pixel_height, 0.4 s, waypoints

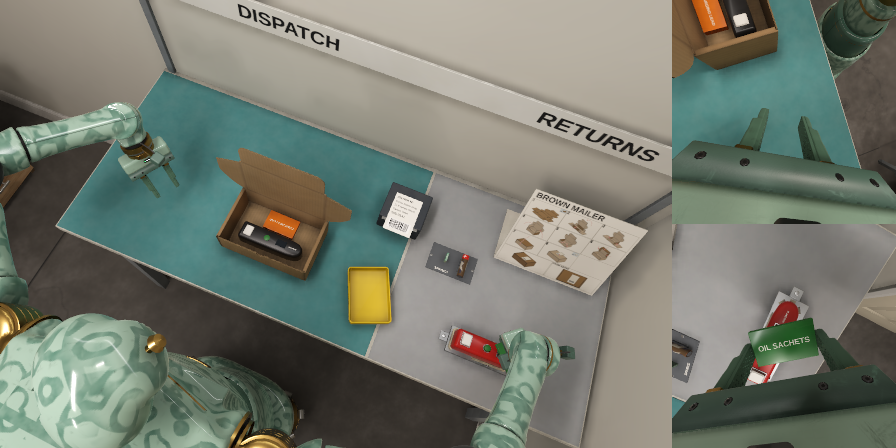R 468 1119 119, 20 98 6, 28 0 -96, 83. L -379 1081 529, 23 92 -32, -80 0 -59, 42. Base. Camera 1235, 4 93 37, 100 -5 0

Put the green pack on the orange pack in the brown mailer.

R456329123500479501495 L164186154
